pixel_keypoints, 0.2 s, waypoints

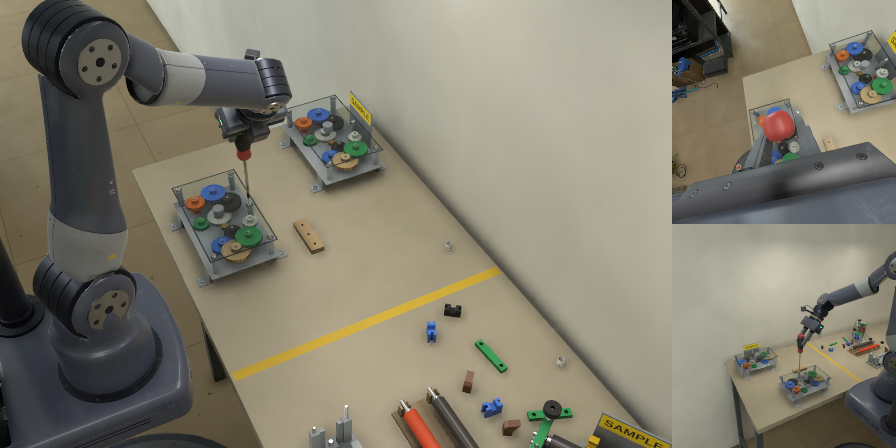R -169 -166 1366, -27 20 94, 89 -31 33, 33. Base. Camera 1907, -1 -72 -70

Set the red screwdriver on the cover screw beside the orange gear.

R418332502402368506412363498 B500500500
